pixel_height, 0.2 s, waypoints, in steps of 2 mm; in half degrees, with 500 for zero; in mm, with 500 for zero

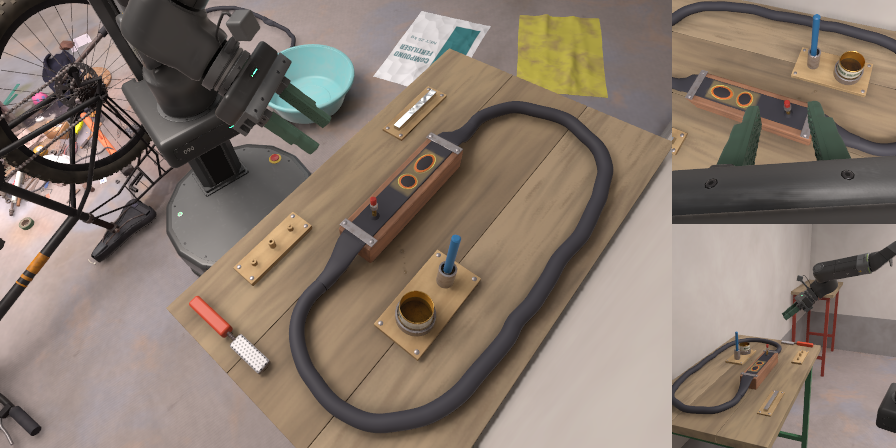R -75 423 416, 73 65 -24, -32 1 -95, 40. Camera 1462, -9 84 53, 99 11 0

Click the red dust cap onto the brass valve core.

done
